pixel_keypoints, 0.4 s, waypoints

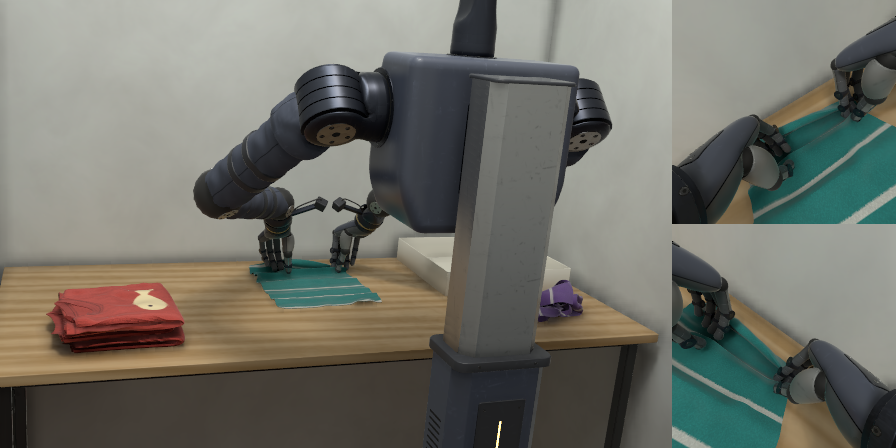R 3 103 2004, -24 95 18, -44 -27 86, 0, tips 15 38 126, 22 52 126, 3 53 126, -13 47 122, -27 49 109. L -118 105 1947, 12 94 32, 26 29 -92, 13, tips 16 -36 122, 21 -62 124, 4 -65 124, -12 -67 122, -28 -70 109. Base. Camera 610, 7 -97 -24

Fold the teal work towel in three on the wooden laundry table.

R512492500t501518494i498489496m501494497r500500500l500501500 L444498501453572498449562504t499509502i500495501m500498501r500500500l500500500 B500500500
